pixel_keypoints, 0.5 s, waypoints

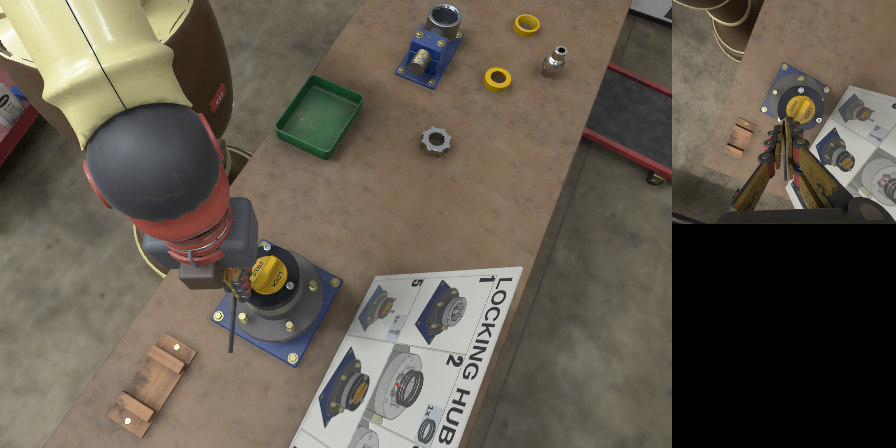R -124 71 552, -2 41 91, 100 -2 3, 4. Camera 726, 1 -40 -91

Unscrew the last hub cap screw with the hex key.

R371525503392570509398590496
